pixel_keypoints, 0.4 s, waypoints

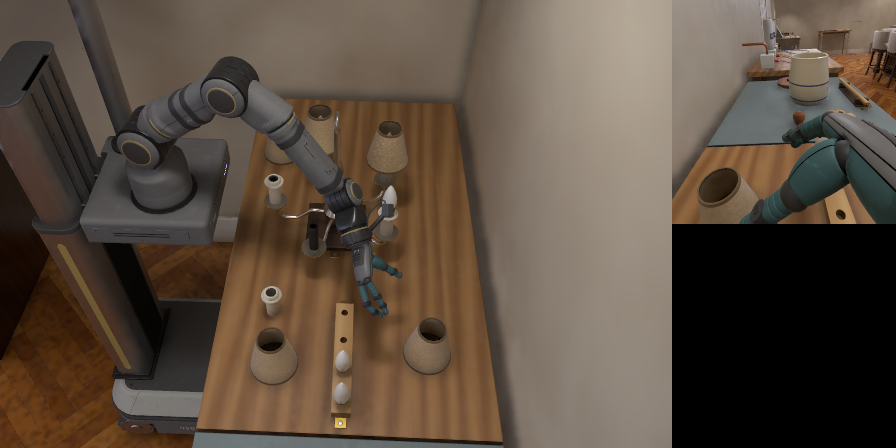R 109 139 1191, 68 66 32, -39 69 -61, 81, tips 13 -11 103, 18 86 105, 3 90 105. Base. Camera 1165, 1 -65 -76

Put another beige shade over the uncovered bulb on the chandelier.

R534581516581605514567664515t500500500i500504499m500500500 B500500500
